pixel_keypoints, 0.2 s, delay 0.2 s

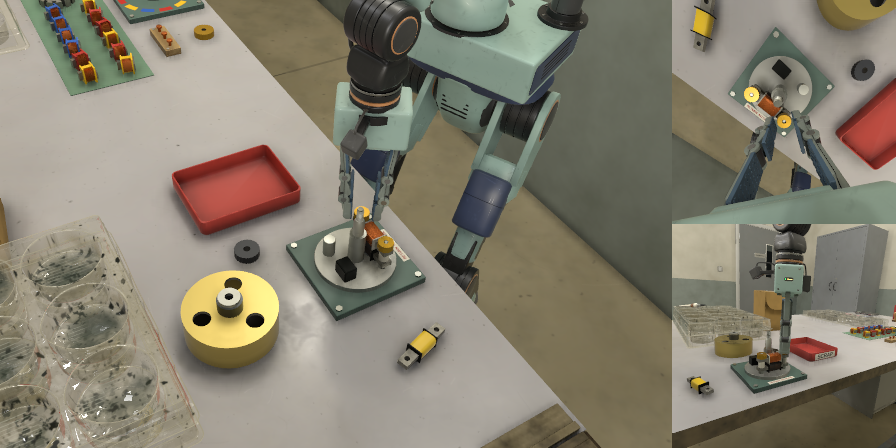R 38 -29 971, -5 71 71, -100 -8 1, 29. Base. Camera 755, 5 -70 -71

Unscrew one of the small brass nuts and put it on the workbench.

R533369500536474496516462505 B500500500
